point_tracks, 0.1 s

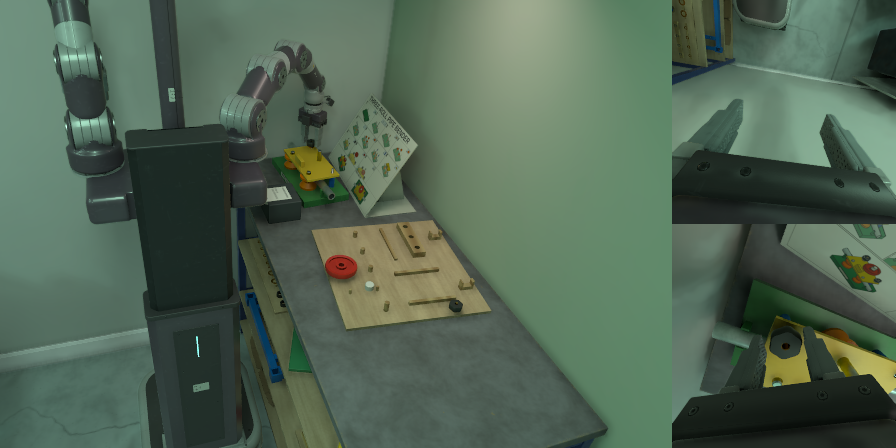R -91 -308 2098, -7 82 57, 84 36 -40, 46. L -731 -376 1665, -8 81 58, -94 13 -31, 94. Base. Camera 1082, 8 -81 -58
0: (312.0, 109.6, 2.030)
1: (303.1, 137.2, 2.111)
2: (317.8, 142.4, 2.085)
10: (78.8, 54.8, 1.596)
11: (65.0, 96.1, 1.647)
12: (106.8, 93.9, 1.683)
base: (0.000, 0.000, 0.000)

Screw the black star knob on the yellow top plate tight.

0: (312.1, 109.3, 2.030)
1: (307.6, 138.5, 2.103)
2: (313.4, 140.6, 2.093)
